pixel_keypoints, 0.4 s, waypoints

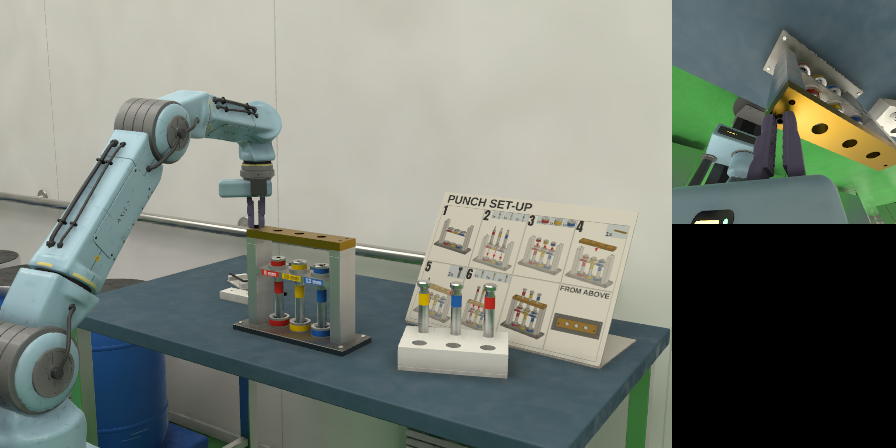R -159 -5 1516, 0 98 18, 99 -3 15, 8. Base. Camera 497, 0 -98 -18

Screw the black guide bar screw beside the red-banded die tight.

R420407497418494503425496492 B499500500
